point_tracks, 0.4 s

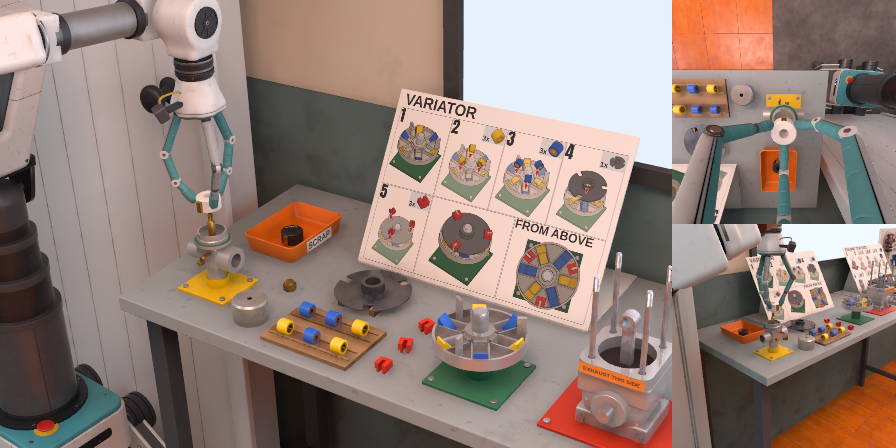R -203 -45 1783, 4 88 47, -41 -41 81, 34, tips 0 -24 199, 21 12 200, -20 11 199. Camera 952, -5 -88 -47
0: (199.6, 124.9, 1.727)
1: (212.7, 201.2, 1.761)
2: (201.8, 188.0, 1.805)
3: (0.000, -0.024, 0.199)
4: (0.021, 0.012, 0.200)
5: (-0.020, 0.011, 0.199)

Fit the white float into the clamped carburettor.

0: (200.2, 131.4, 1.732)
1: (212.0, 205.3, 1.773)
2: (203.9, 195.7, 1.804)
3: (0.000, -0.017, 0.198)
4: (0.011, 0.006, 0.197)
5: (-0.011, 0.007, 0.197)
